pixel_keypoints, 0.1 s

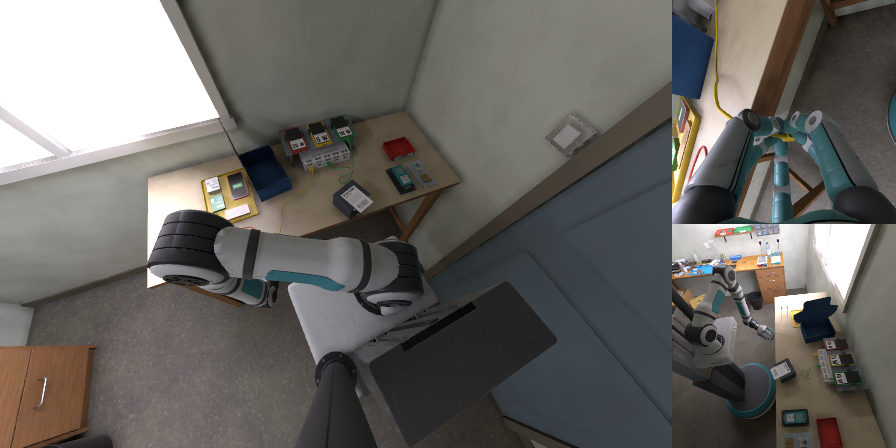R -213 116 929, 7 -44 90, -33 84 44, 12, tips 0 -11 143, 10 -4 143, 12 9 145, -12 10 145, -9 -4 143. Base. Camera 1692, 0 -46 -89

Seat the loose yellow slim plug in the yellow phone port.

R441563483448536494447542486t500504498i492503495m489492493r511492492l507503496 B500500500
